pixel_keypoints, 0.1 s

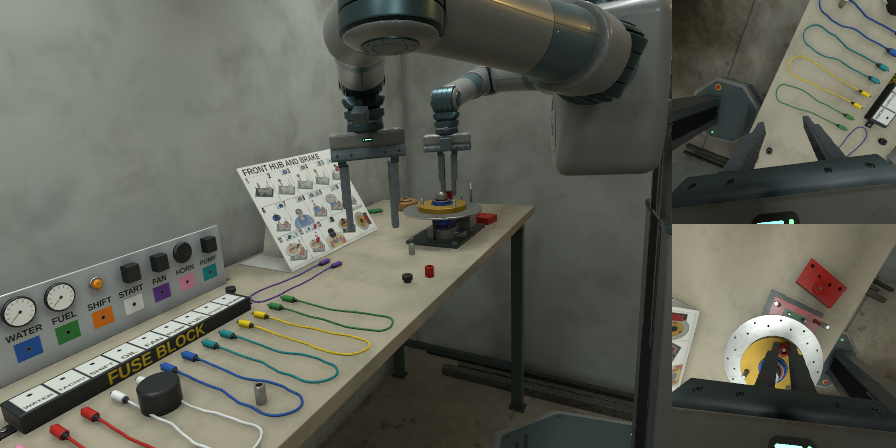R 329 -96 1371, 9 97 24, 94 -1 -33, 18. L 67 -3 861, 10 97 24, -100 9 2, 70. Base. Camera 394, -9 -97 -24

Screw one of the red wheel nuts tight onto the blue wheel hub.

R609388500602450502619449499 L530398500 B500500500
